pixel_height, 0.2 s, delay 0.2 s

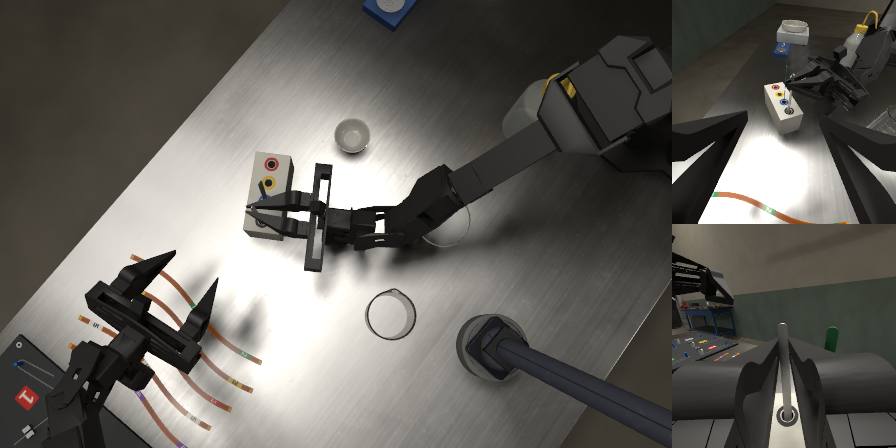R -117 748 158, -99 -7 10, 10 0 100, 5. L -191 705 66, 47 46 75, 85 -1 -53, 66. Camera 886, 0 98 18, 100 0 0

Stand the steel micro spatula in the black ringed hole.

R254210135500500500495 L190272181500500500500
